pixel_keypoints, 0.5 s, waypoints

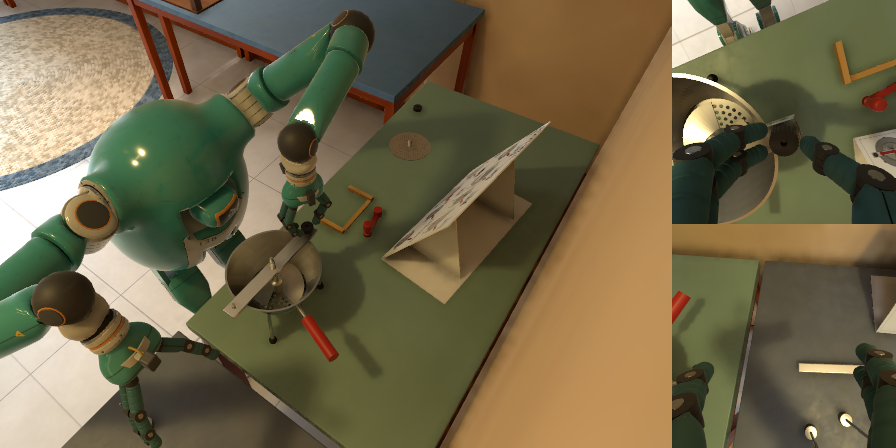R -242 265 716, 48 72 51, -46 70 -55, 126, tips 0 -75 146, 12 74 147, -12 74 147. L -65 -1 1014, 2 63 78, 86 -41 30, 29, tips 0 23 145, 12 -23 146, -12 -22 146. Base. Camera 967, -2 -62 -78

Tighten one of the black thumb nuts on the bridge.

R291684500t500500500i500500500m500500500 L466444503478491504463508501t500500501i500504501m500507501 B500500500
